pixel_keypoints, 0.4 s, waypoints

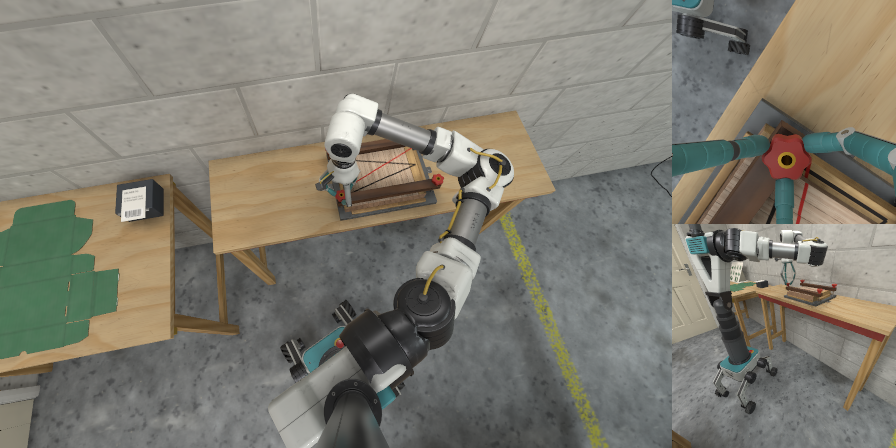R 18 -86 956, 0 36 93, -27 -90 34, 30, tips 0 -20 198, 19 12 199, -18 11 198. Base. Head -34 69. Camera 1788, 0 -36 -93

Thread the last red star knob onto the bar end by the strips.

R505427502496467501513446501t501536486i445470466m554475469 B500500500
